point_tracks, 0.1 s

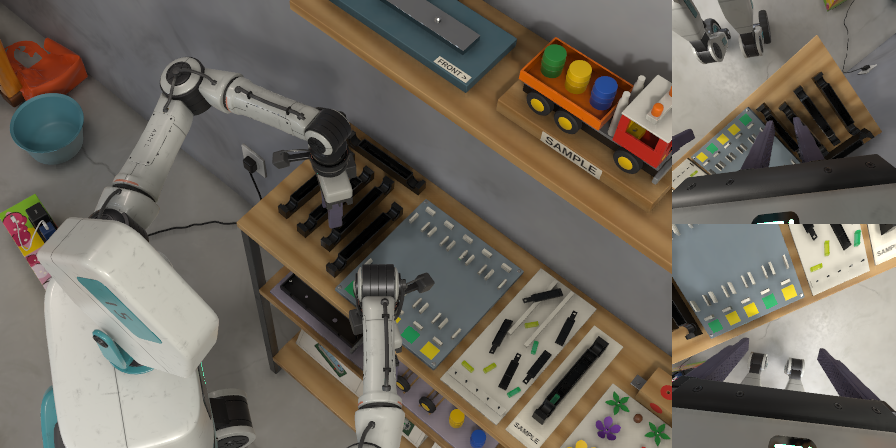R 72 223 1763, 3 50 86, 27 83 -49, 128. L -8 -24 1868, 2 50 86, -27 -83 49, 36. Base. Camera 1734, -2 -50 -86
0: (376.1, 320.2, 1.659)
1: (363.6, 312.0, 1.799)
2: (387.7, 386.1, 1.726)
10: (329.2, 176.0, 1.764)
11: (327.0, 198.4, 1.882)
12: (335.0, 222.8, 1.854)
base: (0.000, 0.000, 0.000)

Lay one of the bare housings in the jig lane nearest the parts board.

0: (376.0, 320.1, 1.659)
1: (363.5, 312.0, 1.799)
2: (387.5, 386.0, 1.727)
10: (329.3, 176.2, 1.765)
11: (327.0, 198.7, 1.883)
12: (335.0, 223.1, 1.855)
base: (0.025, 0.002, 0.111)
